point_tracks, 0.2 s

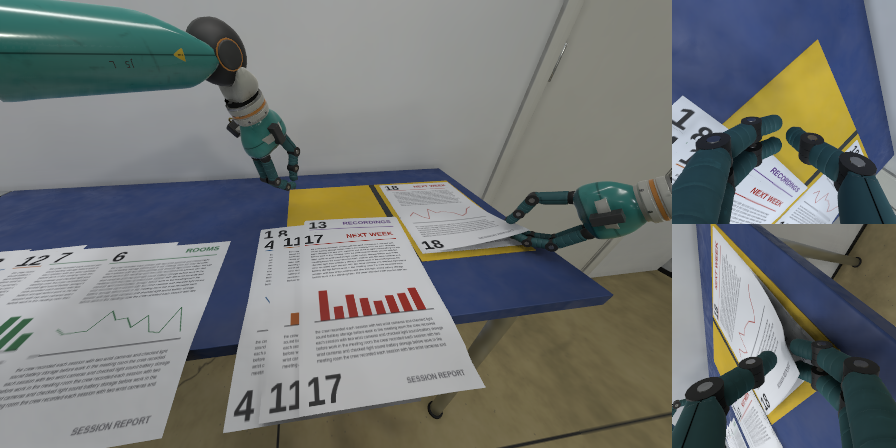R 356 4 437, -49 22 84, 45 89 3, 12, tips 0 -15 145, 12 14 146, -12 14 146. L -100 -98 483, 24 53 81, 48 -79 38, 3, tips 0 10 145, 12 -10 147, -12 -9 146. Base. Head 0 35. Camera 1040, 0 -82 -57
0: (611.3, 207.5, 0.337)
1: (513.8, 217.5, 0.437)
2: (520.8, 232.0, 0.438)
3: (0.000, -0.015, 0.145)
4: (0.012, 0.014, 0.146)
5: (-0.012, 0.014, 0.146)
10: (260.5, 129.1, 0.386)
11: (291.7, 173.9, 0.488)
12: (285.8, 181.5, 0.479)
13: (0.000, 0.010, 0.145)
14: (0.012, -0.010, 0.147)
15: (-0.012, -0.009, 0.146)
base: (0.000, 0.000, 0.000)
head: (0.000, 0.611)

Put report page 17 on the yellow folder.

0: (612.8, 207.8, 0.336)
1: (514.4, 217.2, 0.436)
2: (522.0, 232.9, 0.437)
3: (0.000, -0.016, 0.145)
4: (0.012, 0.015, 0.146)
10: (260.5, 129.0, 0.386)
11: (291.7, 173.8, 0.488)
12: (285.7, 181.5, 0.479)
13: (0.000, 0.011, 0.145)
14: (0.012, -0.010, 0.146)
15: (-0.012, -0.010, 0.147)
